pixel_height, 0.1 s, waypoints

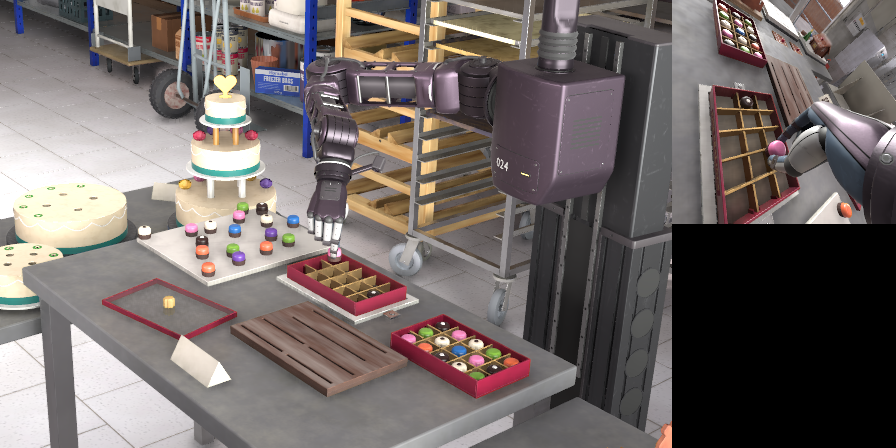R 20 757 1781, 0 100 0, -12 0 -99, 11, tips 13 21 104, 13 53 106, 6 37 60, -8 34 53, -18 34 48. Base. Camera 828, 1 37 93, 100 -3 0

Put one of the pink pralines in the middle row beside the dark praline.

R343252072500507500489t501503499i500497498m500500500r500500500l500500500 B500500500
